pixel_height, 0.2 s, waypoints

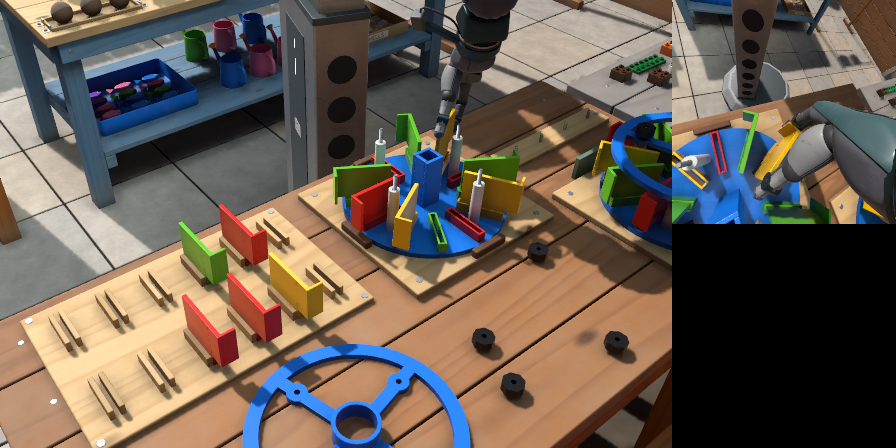R 172 595 964, -25 91 -34, 26 40 88, 89, tips 15 -7 124, 21 97 127, 4 96 126. Base. Camera 680, 0 64 77, 100 0 0

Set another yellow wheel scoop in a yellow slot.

R445125084500500500485t501518503i499490502m501497500 B500500500
